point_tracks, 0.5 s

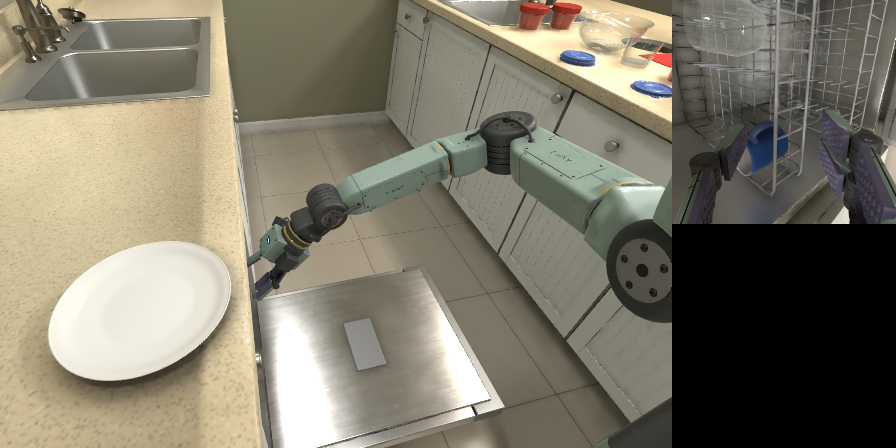R -187 126 783, -69 65 33, 67 40 63, 61. Camera 1288, 3 -75 -67
0: (283.6, 246.8, 0.744)
1: (231.4, 276.0, 0.758)
2: (262.5, 287.3, 0.809)

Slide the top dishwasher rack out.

0: (277.6, 250.5, 0.749)
1: (224.9, 277.7, 0.763)
2: (255.8, 290.0, 0.813)
